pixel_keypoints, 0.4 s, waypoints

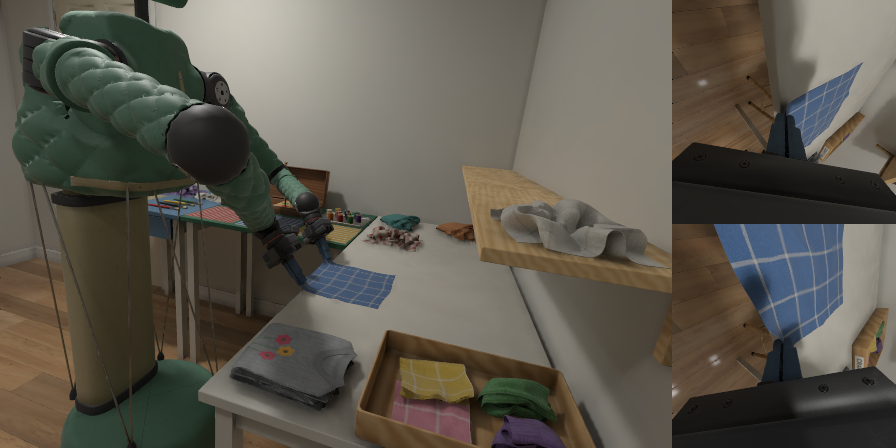R -99 156 1002, 56 82 -8, 71 -53 -45, 2. L -31 110 1200, 35 87 -35, 65 -49 -58, 2. Base. Camera 1213, 8 -96 -25

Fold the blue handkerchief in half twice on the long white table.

R448516485467573487471570491 L484491487496538493493540488 B500500500
